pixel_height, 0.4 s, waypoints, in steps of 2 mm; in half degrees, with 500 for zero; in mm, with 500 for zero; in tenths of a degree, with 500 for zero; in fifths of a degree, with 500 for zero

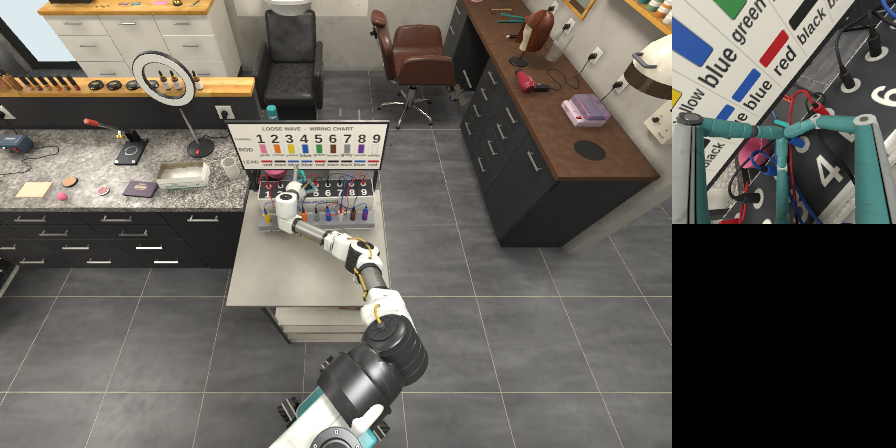R -146 1016 896, 15 45 88, 16 87 -47, 0, tips 0 -6 166, 6 3 166, -6 1 165. Base. Head -42 57. Camera 2043, 0 85 53, 100 0 0

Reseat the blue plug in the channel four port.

R304177510500499500505t500512492i483491490m515494491 B500501500 E500500
